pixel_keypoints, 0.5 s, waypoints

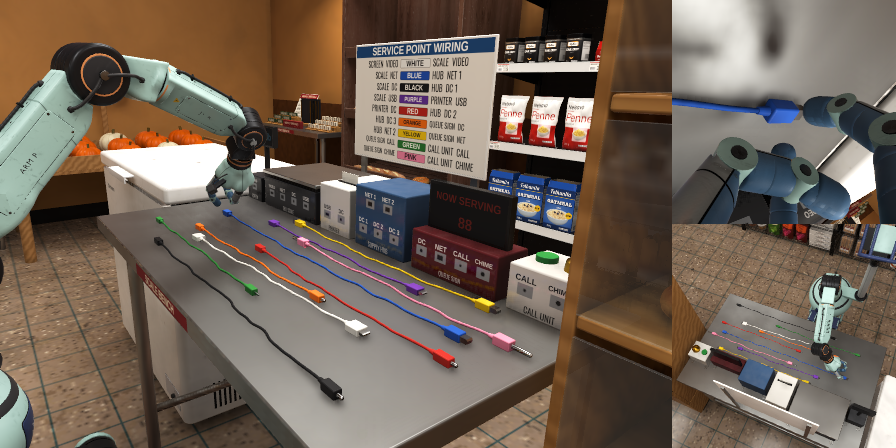R -281 -52 1297, -33 64 69, -45 -75 48, 34, tips 0 29 102, 20 11 146, -20 11 146. Base. Camera 1153, 1 -96 -28

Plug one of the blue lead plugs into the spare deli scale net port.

R403415506398476506390453505t500499499i500500500m500500500 B500500500
